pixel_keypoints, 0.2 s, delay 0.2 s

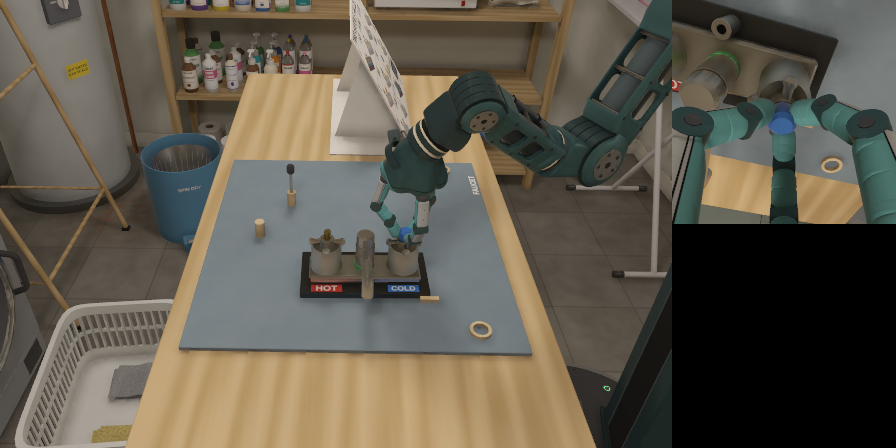R 112 12 947, -3 81 59, 96 18 -19, 12, tips 0 -16 151, 12 7 150, -12 7 150. Base. Camera 680, 1 -80 -60

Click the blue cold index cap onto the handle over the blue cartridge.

R575429513550520515587529509t500536472i460477459m541475458 B500500500
